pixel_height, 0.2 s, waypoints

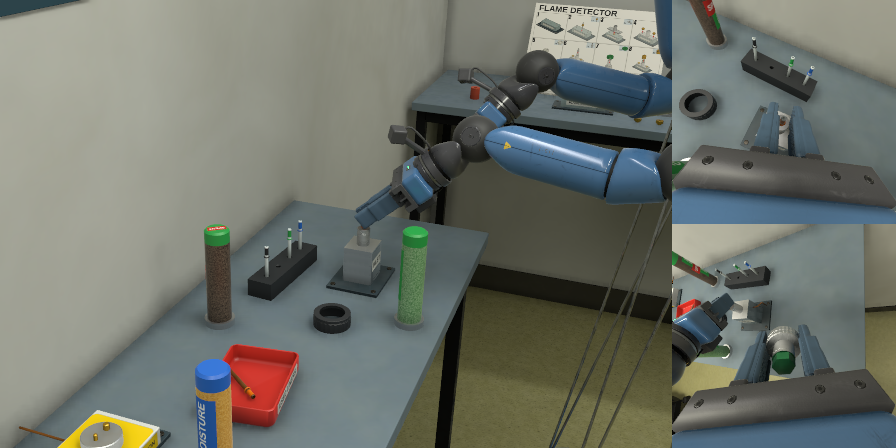R 215 478 1384, -69 71 -16, 12 33 94, 37. L 64 530 1239, -76 64 8, 10 0 99, 17. Camera 651, 1 40 91, 100 -3 0

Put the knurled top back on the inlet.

R446159172500500500464 L365214122
